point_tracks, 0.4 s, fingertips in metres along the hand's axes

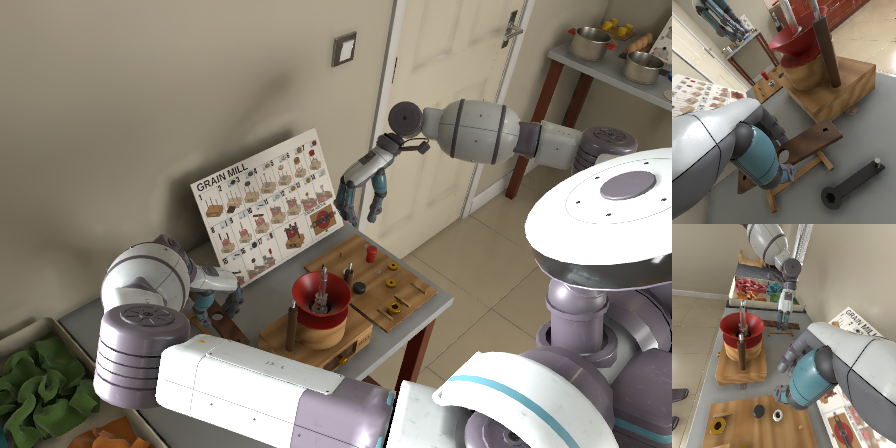R 64 -18 1555, 0 91 41, -94 13 -30, 24, tips 21 36 153, 30 80 155, 6 80 154. L -272 210 1485, -11 75 65, -77 35 -53, 35, tips 21 -30 153, 29 -86 154, 6 -86 154. Base. Camera 1992, 11 -75 -65
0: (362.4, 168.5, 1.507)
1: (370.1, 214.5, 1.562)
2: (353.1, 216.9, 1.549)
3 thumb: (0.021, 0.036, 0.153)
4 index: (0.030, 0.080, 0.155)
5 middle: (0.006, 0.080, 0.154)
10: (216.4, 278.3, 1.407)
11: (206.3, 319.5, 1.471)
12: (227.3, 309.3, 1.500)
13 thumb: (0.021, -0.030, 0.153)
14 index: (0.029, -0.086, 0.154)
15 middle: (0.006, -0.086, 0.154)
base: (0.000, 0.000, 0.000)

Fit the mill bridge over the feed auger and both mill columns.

0: (362.4, 168.6, 1.507)
1: (370.2, 214.5, 1.563)
2: (353.1, 216.9, 1.549)
5 middle: (0.006, 0.081, 0.155)
10: (238.8, 260.0, 1.367)
11: (229.2, 300.0, 1.439)
12: (247.1, 296.3, 1.453)
13 thumb: (0.025, -0.068, 0.140)
14 index: (0.029, -0.060, 0.146)
15 middle: (0.007, -0.073, 0.150)
